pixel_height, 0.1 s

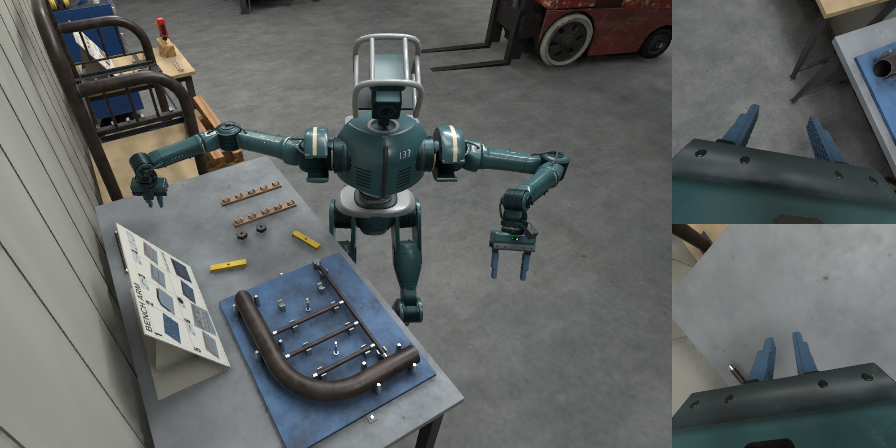R -660 1016 1256, -12 96 23, 99 10 10, 25. L 469 949 842, -6 83 -55, -100 -1 9, 68. Base. Camera 1100, -1 67 75, 100 1 0

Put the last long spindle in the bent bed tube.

R152201073499508501500 L508274151 B500500500
